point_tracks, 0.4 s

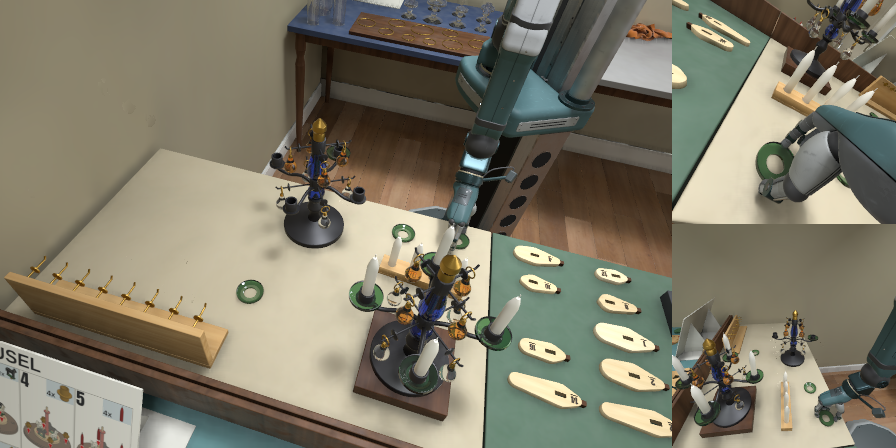R 303 35 1049, 7 74 67, -56 58 -59, 34, tips 15 13 124, 15 79 125, 6 44 67. Base. Camera 785, 8 -67 -73
0: (463.3, 199.6, 0.969)
1: (460.9, 230.9, 1.064)
2: (452.6, 243.8, 1.033)
3: (0.015, 0.013, 0.124)
4: (0.015, 0.079, 0.125)
5: (0.006, 0.044, 0.067)
base: (0.000, 0.000, 0.000)

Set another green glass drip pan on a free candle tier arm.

0: (458.5, 183.2, 0.951)
1: (451.7, 220.8, 1.038)
2: (445.8, 229.1, 1.012)
3: (0.016, 0.028, 0.122)
4: (0.016, 0.064, 0.124)
5: (0.006, 0.044, 0.063)
